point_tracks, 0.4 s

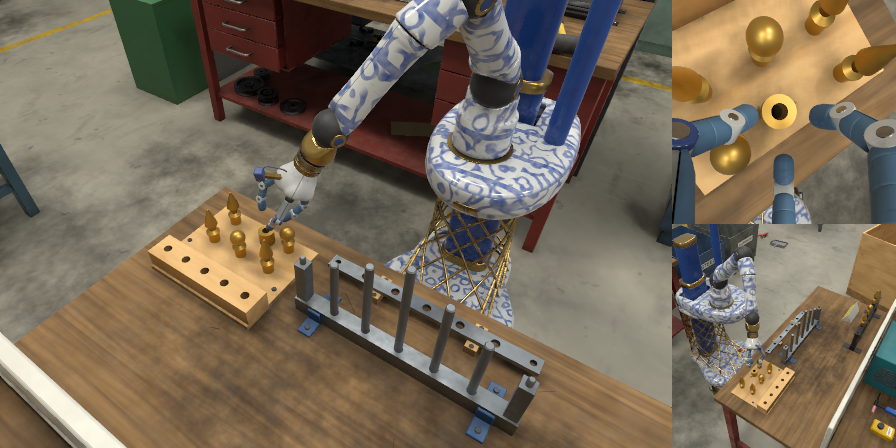R -136 -19 1029, -51 63 58, 7 -65 76, 46, tips 0 -31 147, 27 15 147, -27 15 147. Base. Camera 777, 0 -72 -69
0: (298.1, 176.5, 0.959)
1: (270.1, 224.4, 1.004)
2: (275.2, 205.1, 1.055)
3: (0.000, -0.031, 0.147)
4: (0.027, 0.015, 0.147)
5: (-0.027, 0.015, 0.147)
base: (0.000, 0.000, 0.000)

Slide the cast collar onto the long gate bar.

0: (296.7, 181.8, 0.968)
1: (268.9, 228.9, 1.013)
2: (273.9, 209.8, 1.063)
4: (0.026, 0.015, 0.147)
5: (-0.027, 0.016, 0.147)
